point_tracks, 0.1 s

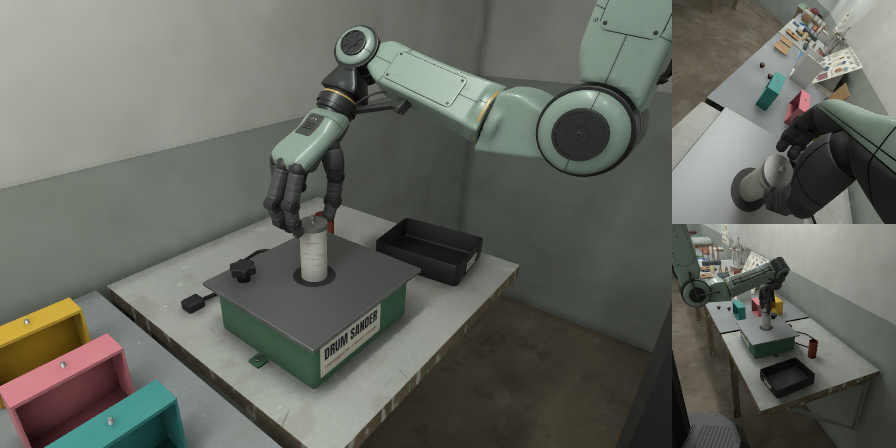R -38 -10 705, 0 90 43, -74 29 -61, 51, tips 20 22 149, 31 92 150, 8 92 150, -13 48 79. Base. Camera 404, 0 -90 -43
0: (308.9, 141.9, 0.654)
1: (327.6, 210.6, 0.727)
2: (292.7, 223.3, 0.684)
3: (0.020, 0.022, 0.149)
4: (0.031, 0.092, 0.150)
5: (0.008, 0.092, 0.150)
6: (-0.013, 0.048, 0.079)
base: (0.000, 0.000, 0.000)

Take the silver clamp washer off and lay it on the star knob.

0: (308.8, 144.1, 0.655)
1: (328.2, 212.2, 0.729)
2: (292.3, 225.5, 0.684)
3: (0.020, 0.020, 0.149)
6: (-0.013, 0.048, 0.080)
